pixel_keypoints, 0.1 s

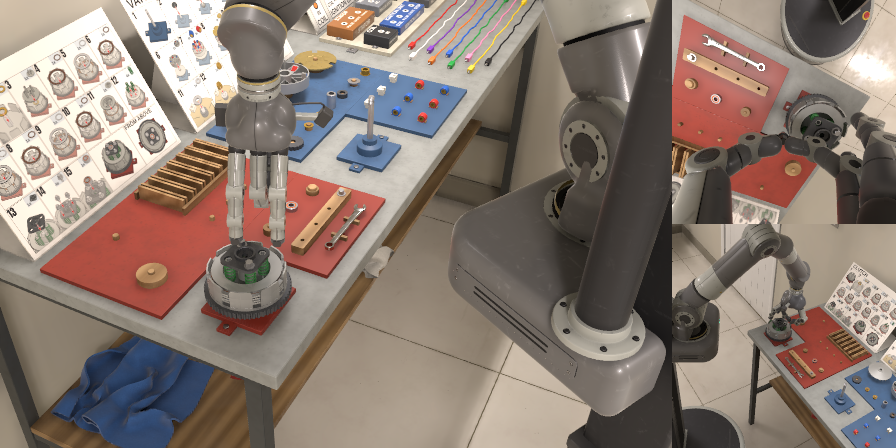R -108 -46 1197, -1 79 62, -7 62 -79, 2, tips 0 -15 158, 30 95 176, 0 11 160, -30 95 176. Base. Camera 862, 1 -79 -61

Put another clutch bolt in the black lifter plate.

R402365463406463464409473467t500505497i500499500m500492496r500501500 B500500500
